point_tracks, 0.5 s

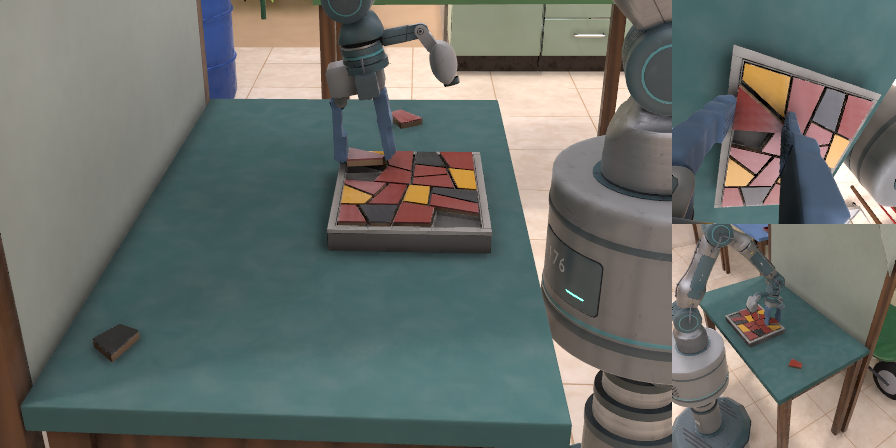R 75 -116 1425, 22 88 42, 97 -16 -17, 57. Base. Camera 604, -2 -89 -45
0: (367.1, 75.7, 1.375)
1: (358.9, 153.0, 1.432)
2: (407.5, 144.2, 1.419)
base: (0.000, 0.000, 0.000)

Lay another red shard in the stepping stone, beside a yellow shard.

0: (367.0, 76.9, 1.374)
1: (360.2, 154.0, 1.431)
2: (406.0, 145.8, 1.418)
